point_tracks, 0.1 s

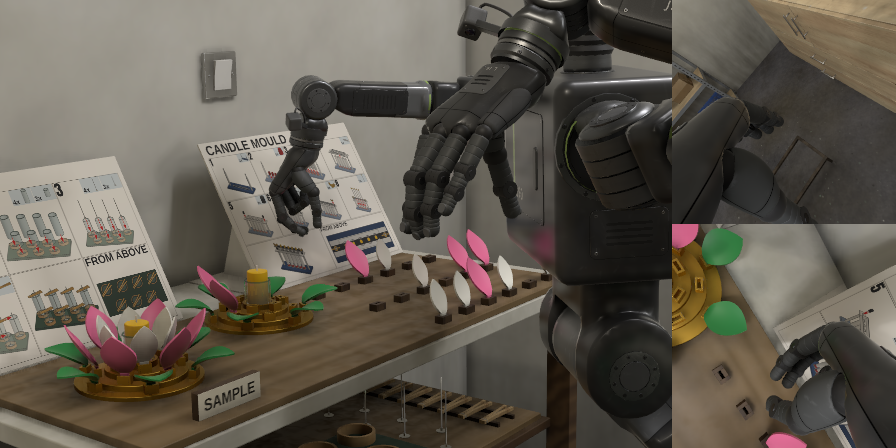R -48 1 1956, 43 90 5, -86 40 32, 14, tips 15 32 124, 23 62 125, 6 62 125, -10 40 66, -22 40 59. L 116 -10 1017, 2 98 19, 82 -13 55, 96, tips 15 12 123, 21 -106 124, 4 -106 125, -13 -107 122, -28 -104 102. Base. Camera 504, -3 -98 -19
0: (277.8, 161.7, 1.949)
1: (316.2, 219.8, 1.950)
2: (299.4, 227.6, 1.961)
3: (0.015, 0.032, 0.124)
4: (0.023, 0.062, 0.125)
5: (0.006, 0.062, 0.125)
6: (-0.010, 0.040, 0.066)
7: (-0.022, 0.040, 0.059)
10: (462.3, 79.5, 0.994)
11: (509.6, 205.0, 1.049)
12: (412.5, 220.4, 0.985)
13: (0.015, 0.012, 0.123)
14: (0.021, -0.106, 0.124)
15: (0.004, -0.106, 0.125)
16: (-0.013, -0.107, 0.122)
17: (-0.028, -0.104, 0.102)
base: (0.000, 0.000, 0.000)

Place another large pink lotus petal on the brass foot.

0: (296.1, 158.1, 2.006)
1: (331.0, 215.5, 1.993)
2: (316.2, 222.6, 2.010)
4: (0.023, 0.061, 0.125)
10: (462.1, 79.6, 0.994)
11: (509.4, 205.0, 1.049)
12: (412.3, 220.5, 0.985)
